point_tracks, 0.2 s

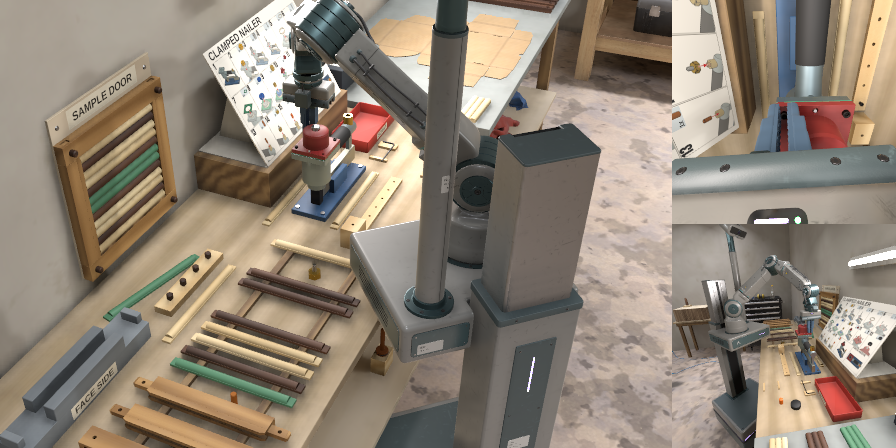R -62 -222 1969, 0 81 59, 94 20 -28, 7. Base. Camera 1179, -1 -81 -59
0: (307.4, 81.1, 1.899)
1: (303.2, 126.8, 1.973)
2: (314.0, 128.8, 1.966)
base: (0.000, 0.000, 0.000)

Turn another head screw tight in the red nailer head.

0: (307.8, 81.1, 1.899)
1: (305.0, 127.0, 1.973)
2: (312.9, 128.5, 1.967)
base: (0.000, 0.000, -0.001)
